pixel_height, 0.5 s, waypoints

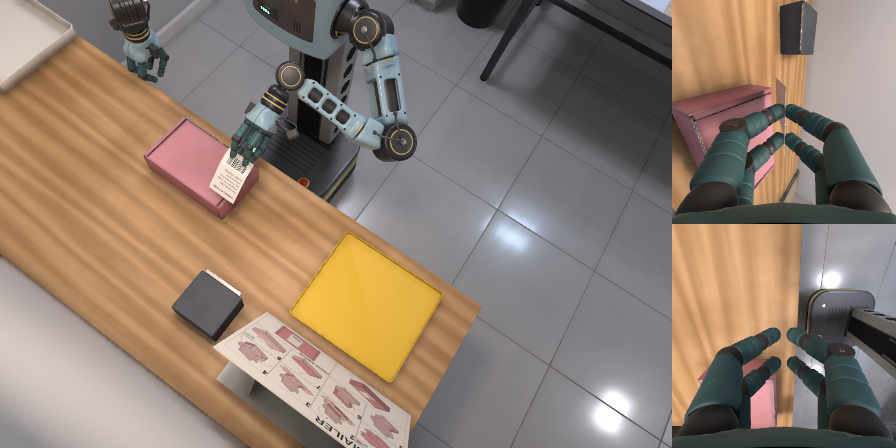R -374 1073 856, 0 100 1, 56 0 83, 5, tips 19 -11 132, 19 11 131, -19 11 131, -19 -11 131. L -121 1041 598, -49 53 -70, -30 -85 -43, 0, tips 18 7 131, 19 -5 131, -19 -6 131, -19 8 131. Base. Camera 1215, 9 92 38, 99 -10 0

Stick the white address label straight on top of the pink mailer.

R145112136500501500501i500500500m500500500r500500500 L208135148487501509500t500497499i500505498m500505498r500495498 B500500500
